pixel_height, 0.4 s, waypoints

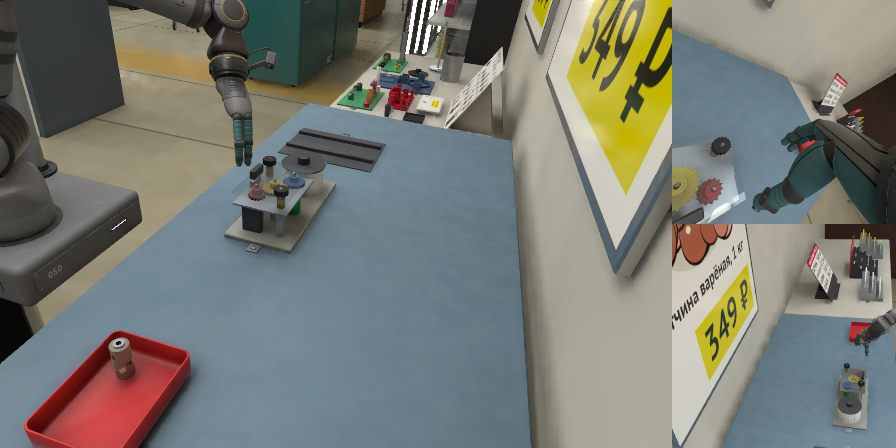R -133 332 726, 0 100 0, 26 0 -97, 69, tips 12 -1 105, 18 81 106, 4 80 106. Base. Camera 528, 5 55 84, 100 -9 0

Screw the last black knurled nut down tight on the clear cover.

R232143204500493500501t500500500i500500500m500501500 B500500500
